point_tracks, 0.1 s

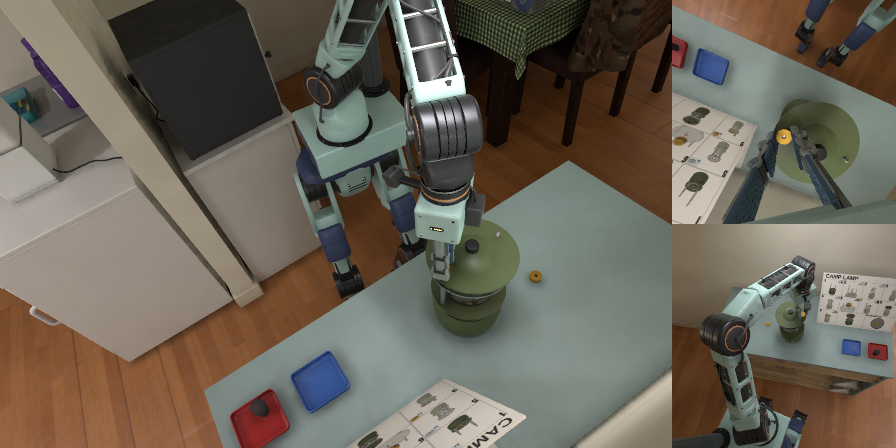R 179 63 683, 19 61 77, 36 -77 52, 23. Base. Camera 1706, -20 -60 -77
0: (443.5, 215.8, 0.591)
1: (439.8, 271.7, 0.672)
2: (445.7, 250.2, 0.694)
base: (0.000, 0.000, 0.000)

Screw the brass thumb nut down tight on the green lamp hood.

0: (443.6, 216.3, 0.591)
1: (432.5, 272.8, 0.674)
2: (452.9, 249.8, 0.693)
